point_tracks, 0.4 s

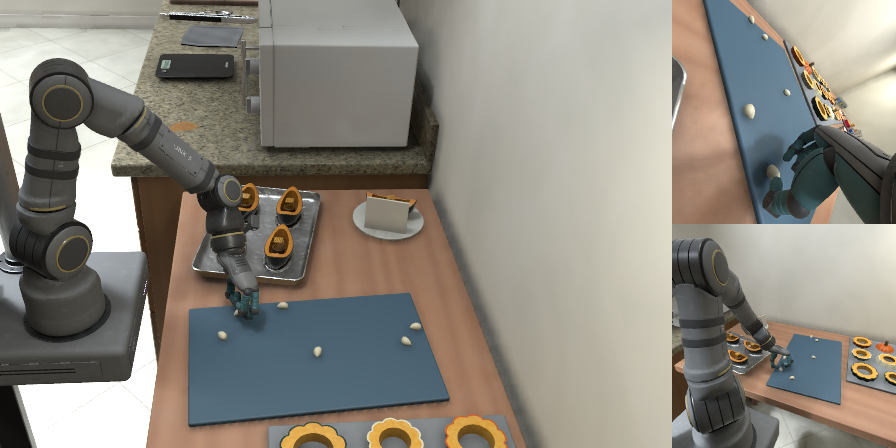R -175 159 1264, -21 86 46, 57 49 -66, 14, tips 14 21 91, 14 58 92, 6 37 62. Base. Camera 1746, 5 -82 -58
0: (248.2, 255.2, 1.209)
1: (233.4, 305.6, 1.275)
2: (242.4, 316.4, 1.253)
3: (0.014, 0.021, 0.091)
4: (0.014, 0.058, 0.092)
5: (0.006, 0.037, 0.062)
base: (0.000, 0.000, 0.000)

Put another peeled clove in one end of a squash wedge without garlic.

0: (249.1, 260.4, 1.216)
1: (235.7, 311.7, 1.279)
2: (242.0, 319.4, 1.264)
3: (0.014, 0.026, 0.091)
4: (0.015, 0.049, 0.092)
